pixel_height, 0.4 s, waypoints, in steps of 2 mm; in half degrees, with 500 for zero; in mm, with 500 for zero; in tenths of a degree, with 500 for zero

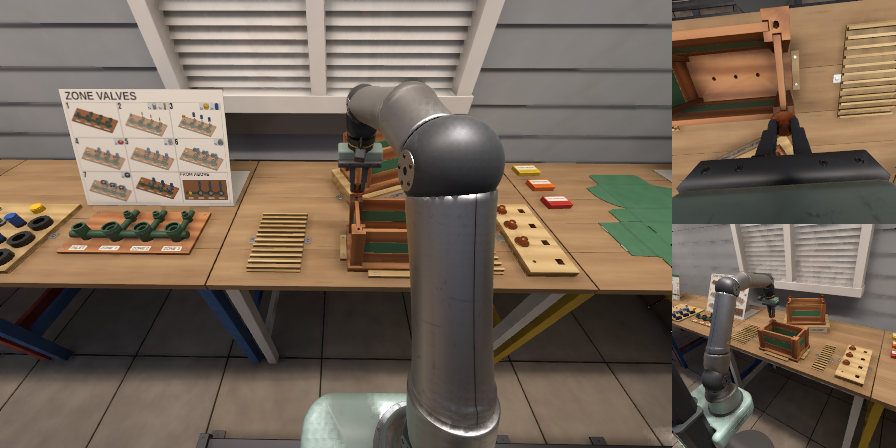R 61 425 580, 0 100 0, -100 0 1, 19. Base. Camera 1446, 0 71 71, 100 0 0

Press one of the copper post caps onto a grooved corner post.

R356191500500500500481
